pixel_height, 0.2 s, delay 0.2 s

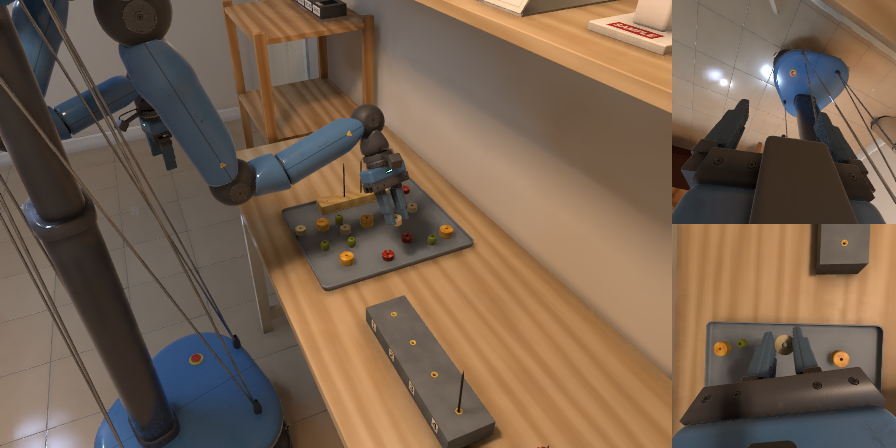R 110 687 936, 27 87 -41, -84 1 -55, 26. L -506 684 1246, 0 100 0, 60 0 -80, 94. Base. Camera 816, -2 60 80, 100 4 0

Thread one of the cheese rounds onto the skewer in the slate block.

R401240153499500500498 L163157132
